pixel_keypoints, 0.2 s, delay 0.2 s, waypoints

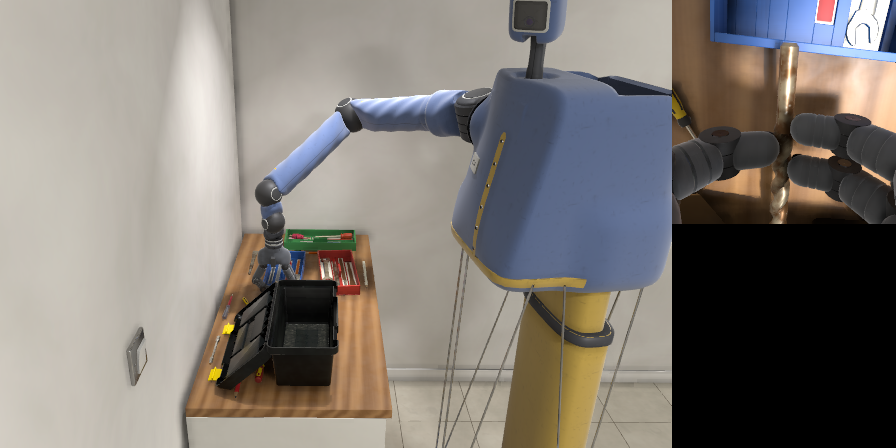R -210 235 2014, -2 92 39, 100 1 3, 6, tips 0 -15 158, 15 13 159, -15 14 160. Base. Camera 1061, 1 -92 -39

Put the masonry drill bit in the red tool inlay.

R439543522437589521441589521t500514491i500488494m500488494 B500500500
